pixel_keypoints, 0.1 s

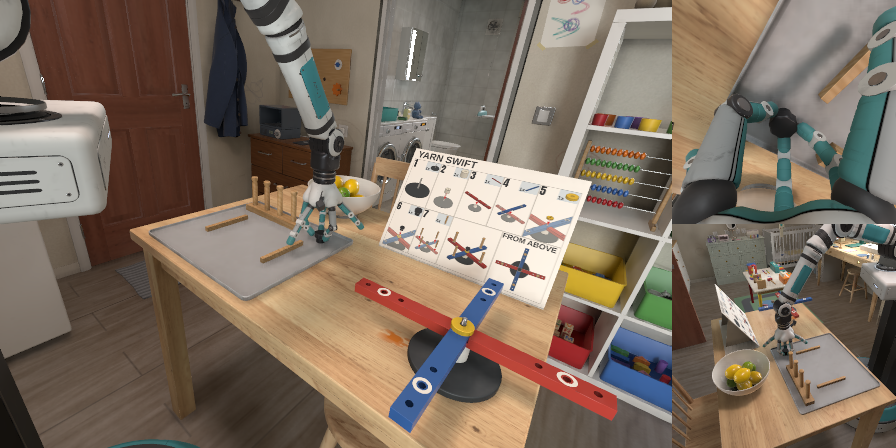R -43 25 907, -8 91 40, -56 -37 74, 34, tips 0 -25 146, 113 -37 129, 14 20 147, -14 20 147, -113 -37 129. Base. Camera 1175, 8 -91 -40

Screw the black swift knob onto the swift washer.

R486451500487515507480508493t500499500i500500500m497496500r500499499l500500500 B500500500
